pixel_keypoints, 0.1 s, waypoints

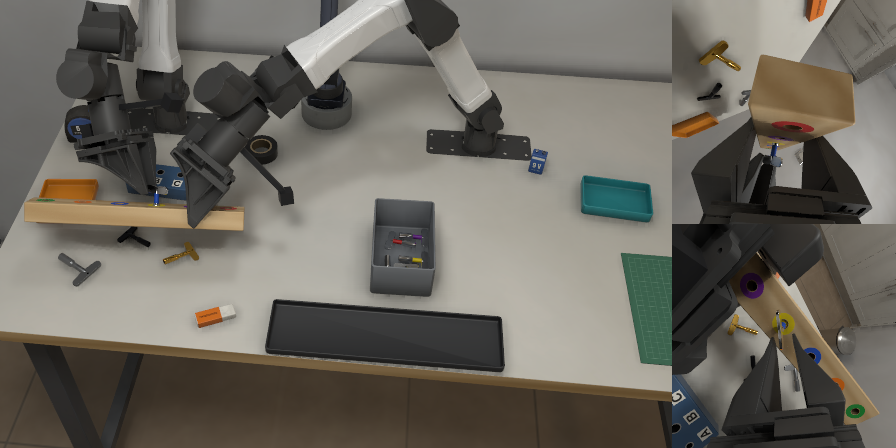R -290 -58 1241, 18 98 9, -38 15 -91, 20. L -216 -10 1248, -66 75 7, 10 18 -98, 52. Camera 1855, 1 -68 -74

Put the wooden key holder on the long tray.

R294288498317401496304405500 L412403502360495506363484498
